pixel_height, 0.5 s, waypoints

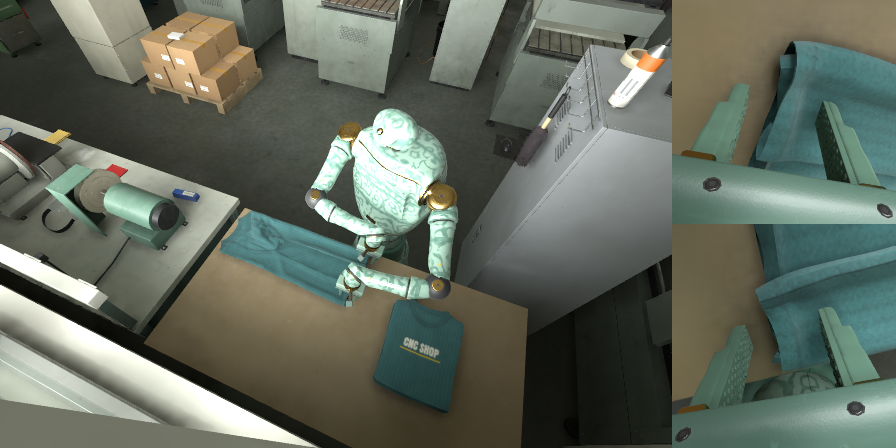R 162 1250 706, -9 100 3, -92 -9 38, 50. L 74 1251 530, -8 100 3, -93 -8 37, 50. Base. Camera 1283, 2 81 58, 100 -2 0

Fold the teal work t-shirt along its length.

R363258029500500500509 L345294028499500499510 B500500500
